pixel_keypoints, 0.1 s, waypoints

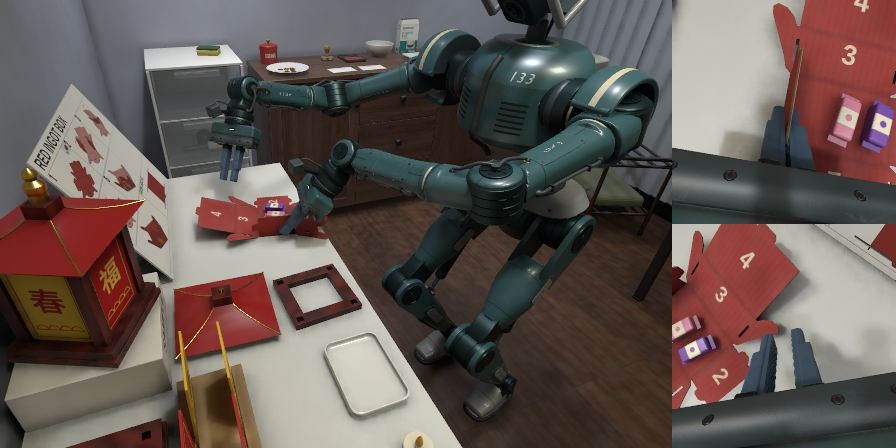R -256 -115 1017, -17 98 1, -95 -17 25, 16. L -109 9 918, -66 69 30, -19 -54 82, 1. Base. Camera 534, 2 -83 -55

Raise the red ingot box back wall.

R399356508410432509381428508 L484448502448504500449510506 B500500500
